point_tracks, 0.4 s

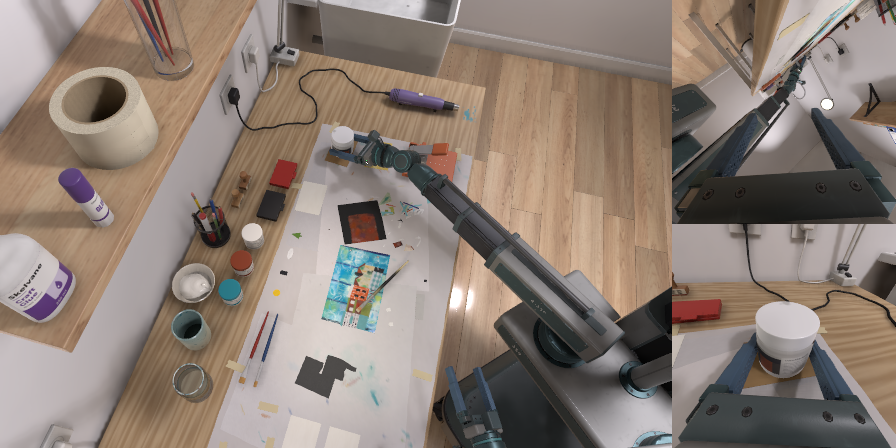R 13 -247 1537, -78 -29 55, 56 -72 41, 66. L 296 342 1145, -18 -82 55, -84 -17 -52, 80. Camera 1252, 1 -48 -88
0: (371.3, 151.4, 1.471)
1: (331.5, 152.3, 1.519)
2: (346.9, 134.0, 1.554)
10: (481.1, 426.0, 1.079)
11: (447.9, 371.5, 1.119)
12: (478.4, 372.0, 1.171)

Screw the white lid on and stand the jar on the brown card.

0: (371.1, 151.3, 1.471)
1: (330.1, 153.7, 1.516)
2: (348.0, 132.5, 1.557)
10: (481.1, 425.9, 1.079)
11: (447.8, 371.4, 1.119)
12: (478.3, 372.0, 1.171)
